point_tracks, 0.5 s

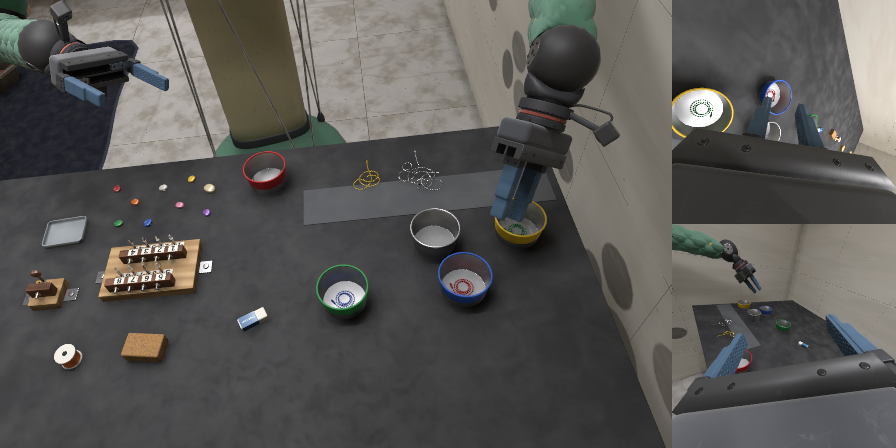R -318 -208 823, 82 44 -36, -54 39 -75, 110. L 241 -18 739, -26 94 24, -77 -5 -64, 34. Camera 1512, -11 -61 -78
0: (80.2, 63.6, 0.866)
1: (162.9, 81.2, 0.872)
2: (93.6, 97.6, 0.774)
10: (538.0, 125.8, 0.710)
11: (496.8, 208.7, 0.722)
12: (518.2, 211.2, 0.756)

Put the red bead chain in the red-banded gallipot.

0: (80.0, 63.7, 0.866)
1: (162.7, 81.2, 0.872)
2: (93.3, 97.5, 0.774)
10: (512.5, 153.4, 0.687)
11: (481.1, 238.8, 0.728)
12: (499.2, 226.6, 0.764)
